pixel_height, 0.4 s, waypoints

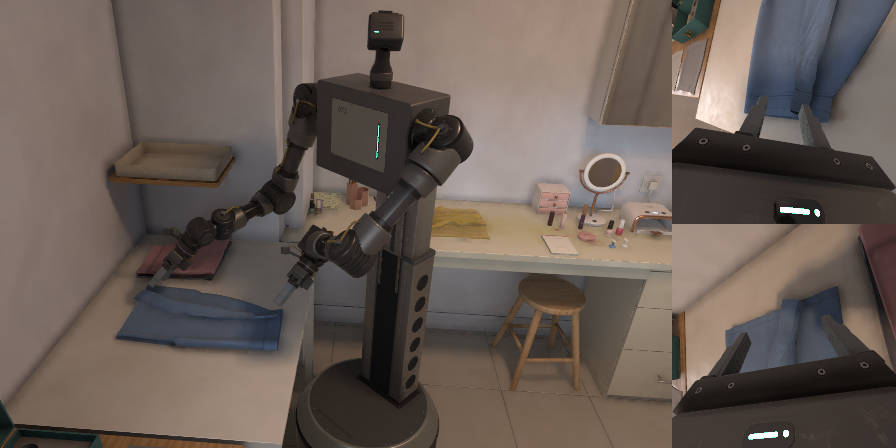R -543 970 1457, -65 70 -29, 2 40 92, 100. L -145 969 1353, -59 64 -49, 6 64 76, 44. Base. Camera 1062, 1 46 89, 100 -3 0

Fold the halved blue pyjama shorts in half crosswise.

R185275136515491499510 L312299138532533473500 B500500500
